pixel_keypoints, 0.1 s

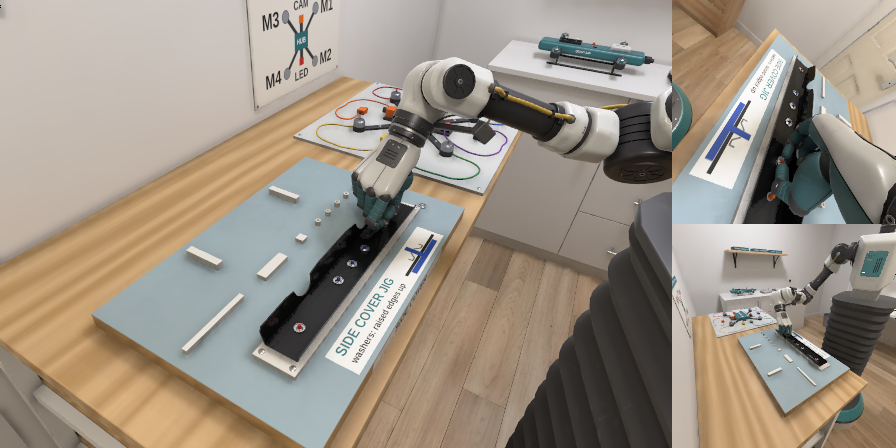R 73 0 697, -10 76 64, -60 47 -65, 2, tips 18 35 107, 19 58 108, 7 45 62, -10 43 56, -22 42 51. Base. Camera 459, 4 -79 -61

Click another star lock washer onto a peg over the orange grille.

R557406503546497500541503505t501506497i501494497m500499500r500500500l500500500 B500500500
